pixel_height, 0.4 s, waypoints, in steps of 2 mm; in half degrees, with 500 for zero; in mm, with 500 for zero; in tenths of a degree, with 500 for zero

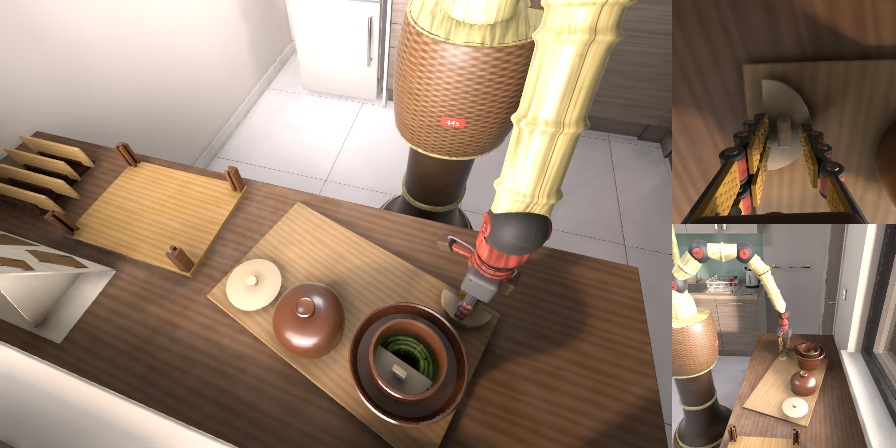R 223 679 264, 0 100 -1, -58 -1 -82, 31. Base. Camera 1536, -5 82 58, 100 7 0

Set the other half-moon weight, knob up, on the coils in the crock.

R465303428500500500469 B500500500
